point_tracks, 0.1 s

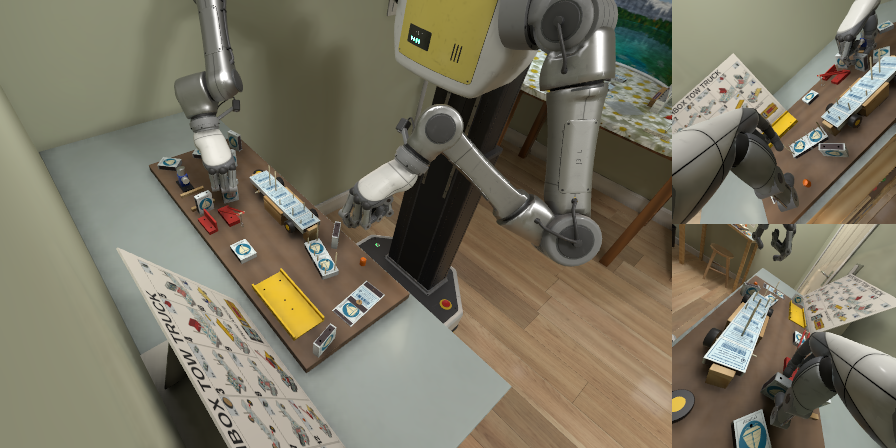R -263 -84 955, -4 73 68, 44 63 -65, 13, tips 16 30 122, 18 71 124, 7 47 80, -11 43 71. L 60 -4 791, -8 70 71, 88 -29 38, 22, tips 15 -24 122, 17 -78 123, 7 -47 80, -10 -43 71. Base. Camera 1535, 7 -71 -70
0: (219.9, 146.5, 0.874)
1: (225.9, 185.0, 0.966)
2: (229.4, 192.7, 0.945)
3: (0.016, 0.030, 0.122)
4: (0.018, 0.071, 0.124)
5: (0.007, 0.047, 0.080)
6: (-0.011, 0.043, 0.071)
10: (373.3, 174.4, 0.707)
11: (373.5, 218.3, 0.799)
12: (355.8, 224.2, 0.783)
13: (0.015, -0.024, 0.122)
14: (0.017, -0.078, 0.123)
15: (0.007, -0.047, 0.080)
16: (-0.010, -0.043, 0.071)
base: (0.000, 0.000, 0.000)

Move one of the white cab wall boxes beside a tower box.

0: (220.5, 146.1, 0.875)
1: (226.1, 185.2, 0.966)
2: (229.5, 192.2, 0.946)
3: (0.016, 0.033, 0.122)
4: (0.018, 0.067, 0.124)
6: (-0.011, 0.043, 0.072)
10: (368.5, 172.8, 0.703)
11: (369.2, 217.1, 0.796)
12: (351.4, 223.0, 0.780)
13: (0.016, -0.024, 0.122)
14: (0.017, -0.077, 0.123)
15: (0.007, -0.047, 0.079)
16: (-0.011, -0.043, 0.071)
